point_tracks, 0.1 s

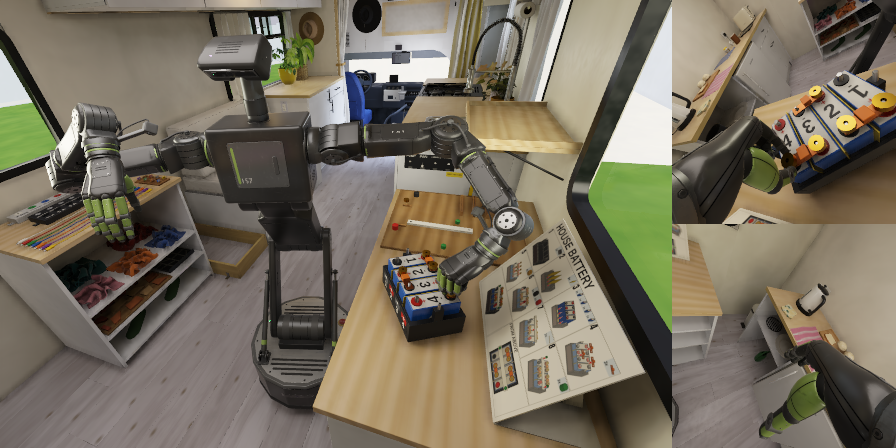R -455 -9 680, 6 83 56, 32 51 -79, 96, tips 15 -12 123, 21 106 124, 4 106 125, -13 107 122, -28 104 102. L 293 168 774, 6 83 56, 98 -14 10, 9, tips 15 -29 124, 16 -62 125, 7 -44 70, -10 -42 61, -21 -40 57. Base. Camera 726, -7 -83 -56
0: (105.8, 169.4, 0.613)
1: (136.5, 206.9, 0.726)
2: (125.7, 233.2, 0.634)
3: (0.015, -0.012, 0.123)
4: (0.021, 0.106, 0.124)
5: (0.004, 0.106, 0.125)
6: (-0.013, 0.107, 0.122)
7: (-0.028, 0.104, 0.102)
10: (457.9, 252.5, 0.707)
11: (455.6, 288.0, 0.776)
12: (444.8, 289.9, 0.773)
13: (0.015, -0.029, 0.124)
14: (0.016, -0.062, 0.125)
15: (0.007, -0.044, 0.070)
16: (-0.010, -0.042, 0.061)
17: (-0.021, -0.040, 0.057)
base: (0.000, 0.000, 0.000)

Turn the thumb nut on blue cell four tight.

0: (106.0, 169.4, 0.613)
1: (136.6, 206.9, 0.726)
2: (125.7, 233.1, 0.634)
10: (457.8, 252.6, 0.708)
11: (453.9, 288.4, 0.776)
12: (446.4, 289.7, 0.774)
13: (0.012, -0.043, 0.120)
14: (0.019, -0.049, 0.121)
